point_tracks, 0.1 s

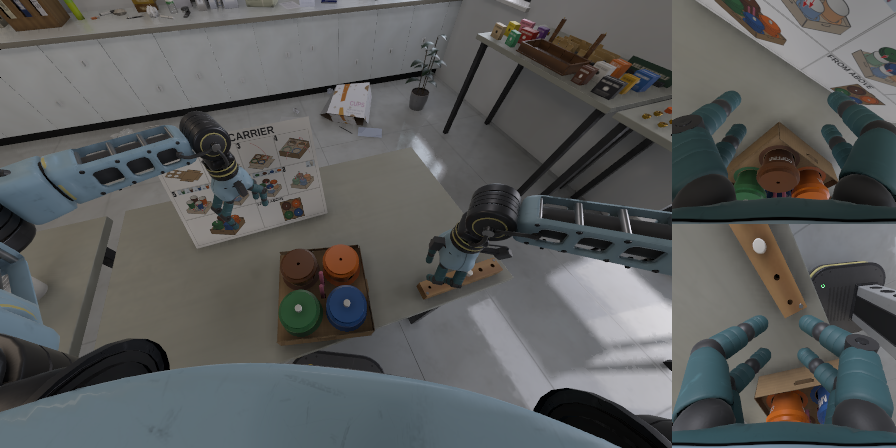R 240 105 538, -1 56 83, -18 81 -55, 27, tips 19 -22 131, 19 22 131, -19 22 131, -19 -22 131. L -236 -37 601, 0 55 83, 63 -64 43, 79, tips 19 48 131, 19 -47 131, -19 -48 131, -19 48 131. Base. Head 6 56. Camera 632, 0 -56 -83
0: (461.2, 243.1, 0.439)
1: (436.7, 258.9, 0.552)
2: (438.0, 277.5, 0.525)
3: (0.019, -0.022, 0.131)
4: (0.019, 0.022, 0.131)
5: (-0.019, 0.022, 0.131)
6: (-0.019, -0.022, 0.131)
10: (226.6, 175.4, 0.502)
11: (259.4, 197.4, 0.623)
12: (229.0, 220.8, 0.580)
13: (0.019, 0.048, 0.131)
14: (0.019, -0.047, 0.131)
15: (-0.019, -0.048, 0.131)
16: (-0.019, 0.048, 0.131)
base: (0.000, 0.000, 0.000)
head: (0.100, 0.980)

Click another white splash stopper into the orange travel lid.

0: (481.9, 242.8, 0.465)
1: (455.0, 257.9, 0.577)
2: (457.1, 275.7, 0.551)
10: (226.7, 175.4, 0.502)
11: (259.4, 197.4, 0.623)
12: (229.0, 220.8, 0.580)
14: (0.019, -0.048, 0.131)
15: (-0.019, -0.049, 0.131)
